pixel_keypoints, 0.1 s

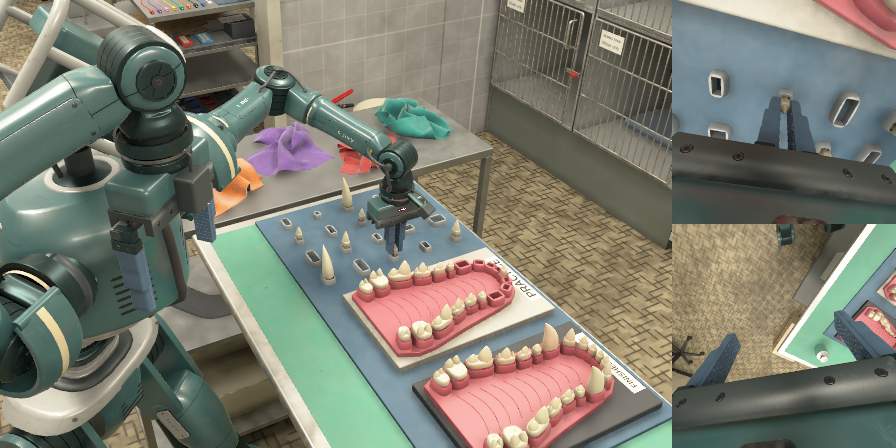R -163 39 711, 1 82 57, 35 -53 77, 110. L 123 46 1466, 1 82 57, -90 26 -36, 10. Base. Camera 910, -1 -82 -57

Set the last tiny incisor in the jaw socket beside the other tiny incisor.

L560448492554522493562518491 B500500500
